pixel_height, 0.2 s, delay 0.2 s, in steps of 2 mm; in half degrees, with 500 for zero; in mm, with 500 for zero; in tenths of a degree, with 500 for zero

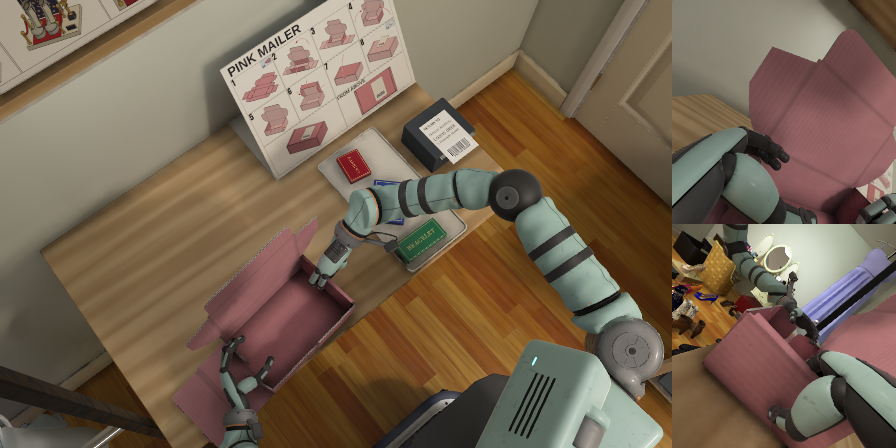R -25 1330 397, -19 96 -19, -69 -27 -68, 6, tips 12 33 102, 18 51 104, 4 52 104. L -161 1286 242, 55 9 83, 83 9 -55, 56, tips 12 -5 104, 18 -73 105, 3 -74 105. Base. Camera 2222, 0 93 37, 100 0 0

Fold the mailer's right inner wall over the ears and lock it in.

R345276445500501499494t501512495i500486494m500490494 L276345464499503496501t498501500i500501500m492502500 B500500500
